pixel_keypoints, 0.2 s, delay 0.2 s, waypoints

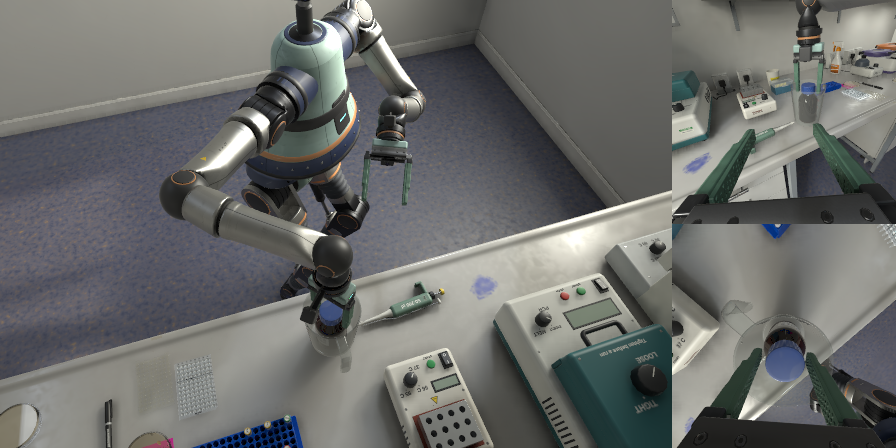R -9 183 916, -1 57 82, -84 -46 31, 61. L 110 -60 1018, -12 95 -29, -99 -11 7, 80. Camera 1891, 0 -56 -83

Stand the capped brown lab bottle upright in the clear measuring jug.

R495588494512646493478613496 L552388500525456500569462500
